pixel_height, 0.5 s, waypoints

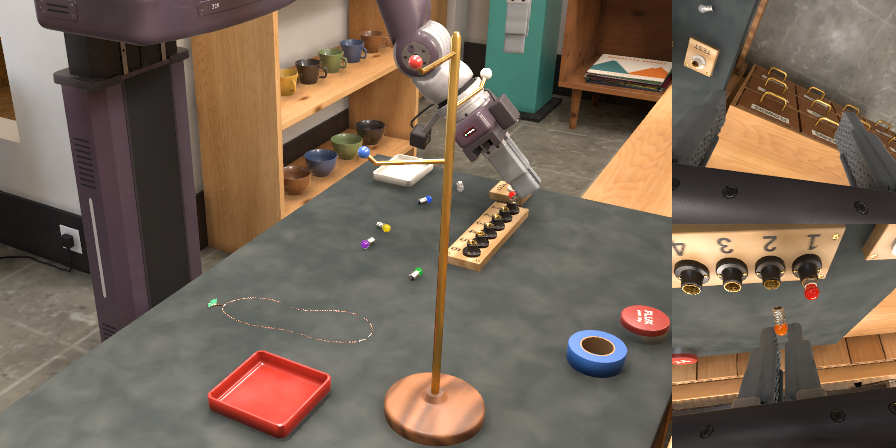R 250 457 1017, 62 75 -23, 33 1 94, 10. L 272 324 1263, -1 100 -1, 26 1 97, 94. Camera 526, 0 45 89, 100 1 0

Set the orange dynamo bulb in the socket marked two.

R523186063491500473498 L516035202500500500500
